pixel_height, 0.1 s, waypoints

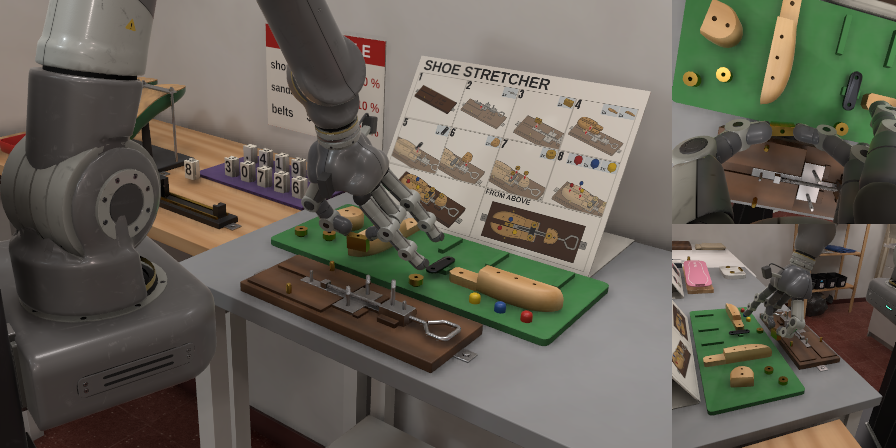R 40 478 1097, 19 94 29, 87 -2 -49, 24, tips 0 -26 158, 30 109 169, 0 21 160, -30 110 169. Camera 547, 0 39 92, 100 -1 0

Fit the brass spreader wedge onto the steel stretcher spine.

R353230077500457501485t500506497i500490506m500489495r500500500
